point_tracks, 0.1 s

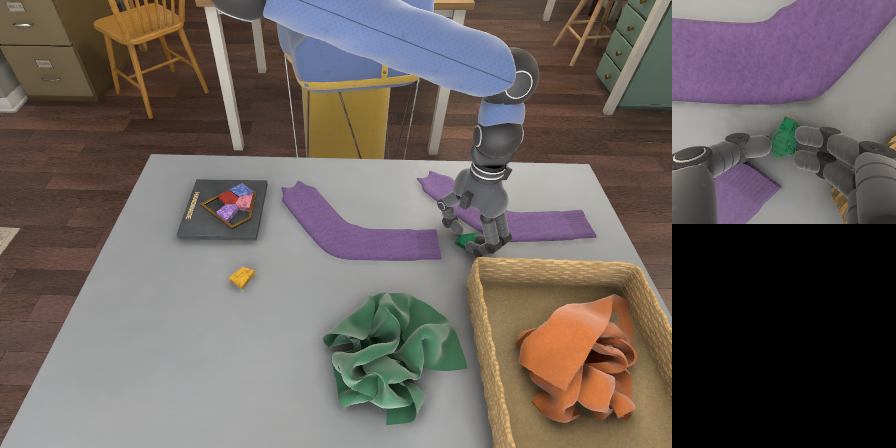R 274 32 951, 1 69 72, 61 57 -55, 25, tips 0 -26 158, 15 22 160, -15 22 160. Camera 726, 0 -69 -73
0: (478.0, 196.6, 0.864)
1: (457.1, 232.1, 0.964)
2: (473.7, 244.9, 0.939)
3: (0.000, -0.026, 0.158)
4: (0.015, 0.022, 0.160)
5: (-0.015, 0.022, 0.160)

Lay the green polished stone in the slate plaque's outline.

0: (479.2, 193.7, 0.859)
1: (460.7, 231.8, 0.954)
2: (471.9, 240.3, 0.937)
3: (0.000, -0.021, 0.156)
4: (0.015, 0.017, 0.158)
5: (-0.015, 0.018, 0.159)
